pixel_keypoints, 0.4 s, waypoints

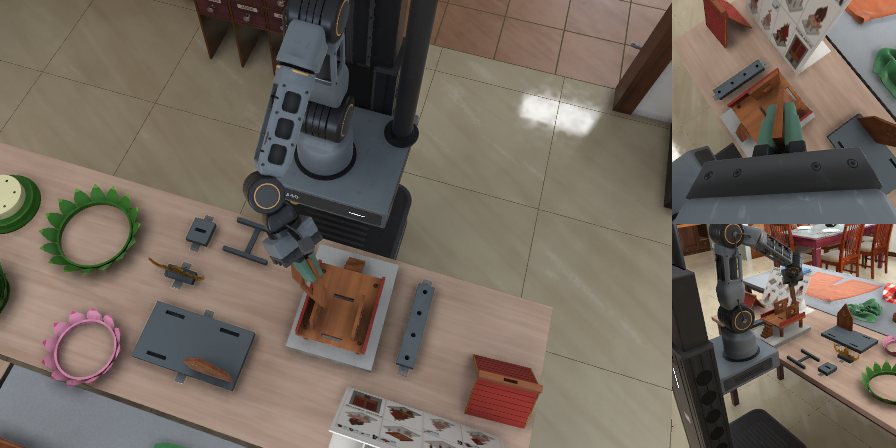R -49 94 1141, 44 81 38, -72 57 -39, 7. Base. Camera 2065, 0 -44 -90

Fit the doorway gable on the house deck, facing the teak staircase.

R469505494509549510506562512 B500500500
